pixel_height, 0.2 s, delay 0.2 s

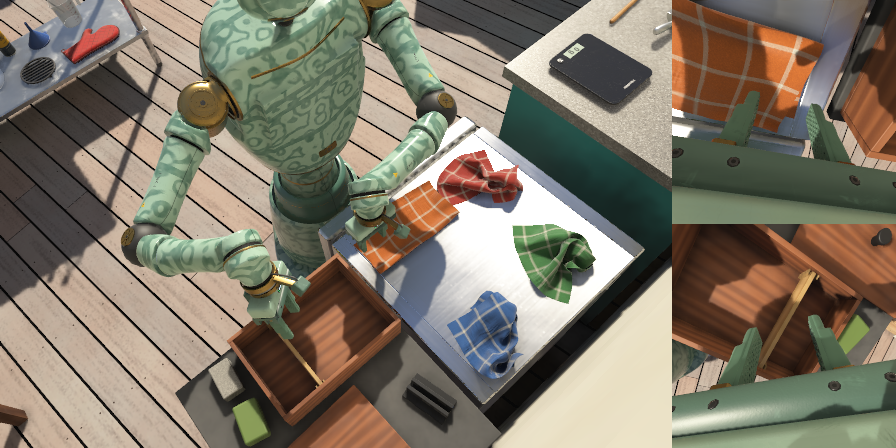R -193 976 325, 23 94 -26, -13 -24 -96, 50. L -28 1109 563, 0 100 1, -77 0 -64, 50. Base. Camera 1177, -9 87 48, 99 10 0

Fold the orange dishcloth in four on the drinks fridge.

R289319202 L370248033499500500500 B500500500
